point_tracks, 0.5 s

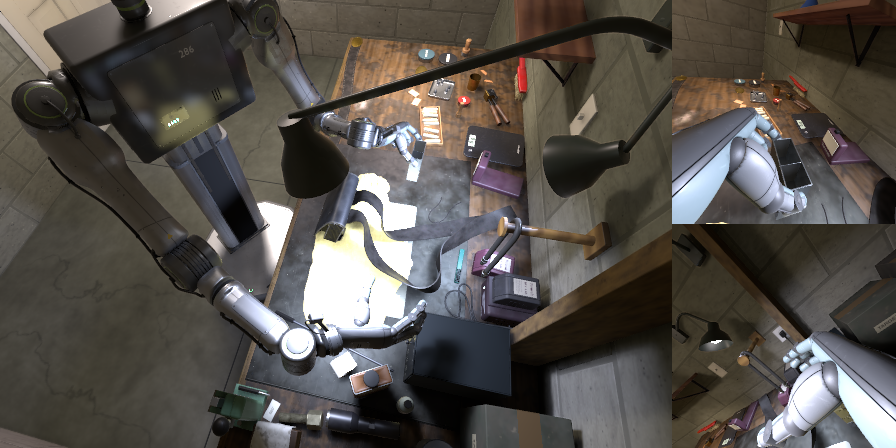R 133 158 794, 51 -63 58, 86 42 -29, 108, tips 18 -7 148, 25 118 149, 5 119 150, -15 120 144, -33 118 125. L 270 -242 1179, 69 54 49, -32 83 -46, 55, tips 19 -6 148, 18 -103 150, 8 -53 75, -12 -51 66, -26 -49 61. Camera 1886, -5 -50 -87
0: (370.0, 337.0, 0.725)
1: (369.1, 279.8, 0.813)
2: (420.6, 307.3, 0.775)
3: (0.018, -0.007, 0.148)
4: (0.025, 0.118, 0.149)
5: (0.005, 0.119, 0.150)
6: (-0.015, 0.120, 0.144)
7: (-0.033, 0.118, 0.125)
10: (394.2, 126.4, 1.120)
11: (413.5, 158.8, 1.162)
12: (418.2, 142.5, 1.196)
13: (0.019, -0.006, 0.148)
14: (0.018, -0.103, 0.150)
15: (0.008, -0.053, 0.075)
16: (-0.012, -0.051, 0.066)
17: (-0.026, -0.049, 0.061)

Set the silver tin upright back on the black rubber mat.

0: (369.9, 336.9, 0.725)
1: (368.9, 279.7, 0.813)
2: (420.6, 307.3, 0.775)
3: (0.018, -0.008, 0.148)
4: (0.024, 0.118, 0.149)
7: (-0.033, 0.119, 0.125)
10: (387.8, 138.2, 1.193)
11: (408.4, 164.7, 1.241)
12: (410.4, 152.0, 1.269)
13: (0.020, -0.029, 0.147)
14: (0.019, -0.083, 0.149)
16: (-0.012, -0.052, 0.066)
17: (-0.025, -0.049, 0.061)
